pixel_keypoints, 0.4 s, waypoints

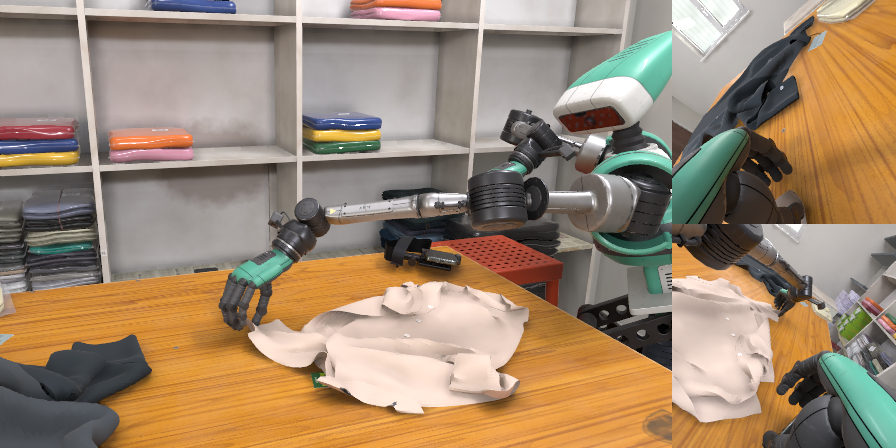R 336 -9 1285, -18 98 12, -91 -12 -39, 40, tips 15 19 125, 21 74 126, -1 74 128, -13 75 121, -27 77 109. L -166 172 1077, -15 98 16, 81 3 58, 31, tips 15 -23 125, 21 -70 125, 4 -70 125, -12 -70 121, -27 -72 109. Camera 484, 1 -96 -27

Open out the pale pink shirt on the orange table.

R665411500663494499643490501t500500500i500500500m499500500r500500501 L437487491442584489419585493t500499500i500500500m500500500r500500500l500500499
